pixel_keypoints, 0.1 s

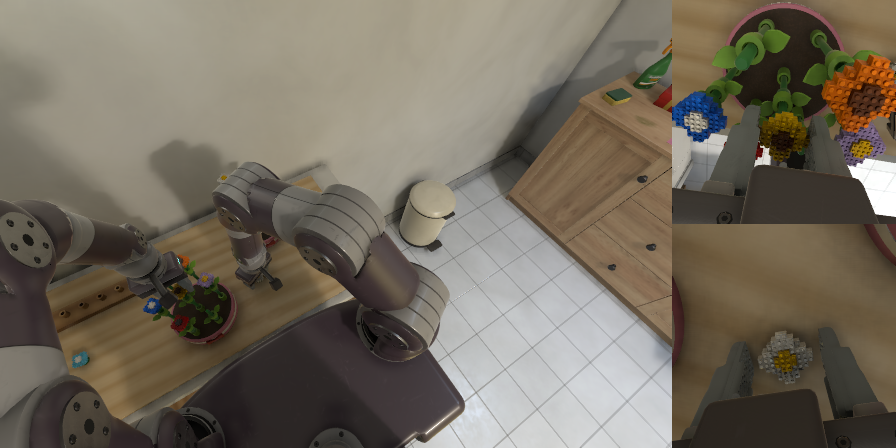R -237 157 899, -15 44 88, 50 -74 45, 53. L -369 155 702, 0 52 85, 86 -44 27, 37. Base. Camera 881, 0 -52 -85

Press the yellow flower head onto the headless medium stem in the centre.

R417557500 L319570513355592509334607513 B500500500
